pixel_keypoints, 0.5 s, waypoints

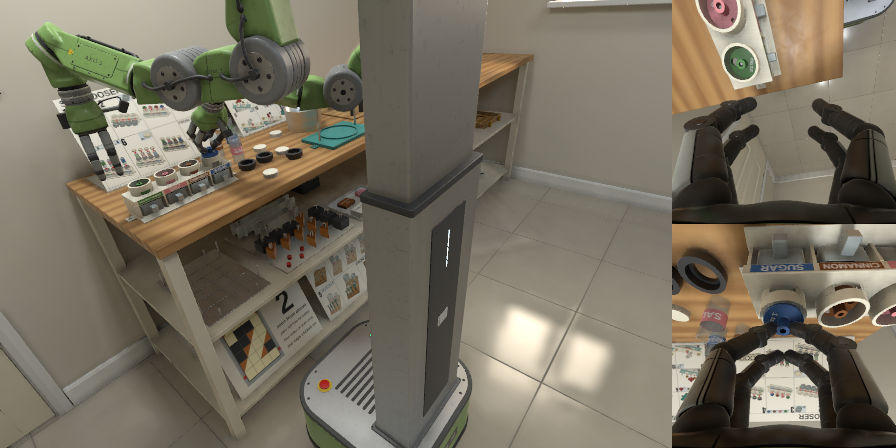R -381 -236 1123, -37 50 78, -66 45 -60, 10, tips 19 -14 147, 18 13 146, -18 7 145, -18 -8 145. L -528 -132 889, 9 84 53, 56 40 -73, 61, tips 18 38 146, 18 -38 146, -18 -38 146, -18 38 146. Base. Camera 1333, -9 -84 -53

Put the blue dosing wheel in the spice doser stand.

R367330517372381507366385512t500504499i499495498m500500500r500500500 L250337500275423497271407503t500500500i500500500m500500500r500501500 B500500500
